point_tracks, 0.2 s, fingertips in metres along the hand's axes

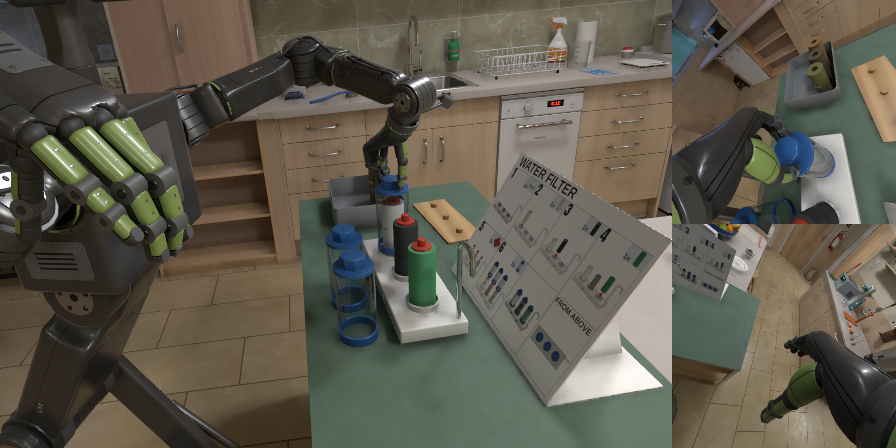R -166 3 342, 8 90 42, 98 1 -21, 96, tips 15 -12 123, 21 106 124, 4 106 125, -13 107 122, -28 104 102. L 123 -100 1094, 9 91 41, 54 30 -79, 43, tips 15 -15 125, 24 -73 126, 6 -73 126, -10 -40 66, -22 -39 59. Base. Camera 595, -9 -90 -42
0: (39.7, 47.0, 0.292)
1: (27.7, 226.9, 0.354)
2: (173.2, 228.1, 0.330)
3 thumb: (0.015, -0.012, 0.123)
4 index: (0.021, 0.106, 0.124)
5 middle: (0.004, 0.106, 0.125)
6 ring: (-0.013, 0.107, 0.122)
7 little: (-0.028, 0.104, 0.102)
10: (387.2, 125.3, 1.045)
11: (398.8, 181.6, 1.069)
12: (381.1, 175.1, 1.119)
13 thumb: (0.015, -0.015, 0.125)
14 index: (0.024, -0.073, 0.126)
15 middle: (0.006, -0.073, 0.126)
16 ring: (-0.010, -0.040, 0.066)
17 little: (-0.022, -0.039, 0.059)
base: (0.000, 0.000, 0.000)

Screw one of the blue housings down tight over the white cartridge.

0: (39.8, 46.9, 0.292)
1: (27.8, 226.9, 0.354)
2: (173.3, 228.0, 0.330)
10: (387.5, 125.2, 1.045)
11: (395.1, 181.1, 1.074)
12: (384.9, 175.5, 1.114)
13 thumb: (0.016, -0.027, 0.123)
14 index: (0.023, -0.068, 0.125)
15 middle: (0.006, -0.069, 0.124)
16 ring: (-0.010, -0.040, 0.064)
17 little: (-0.021, -0.039, 0.058)
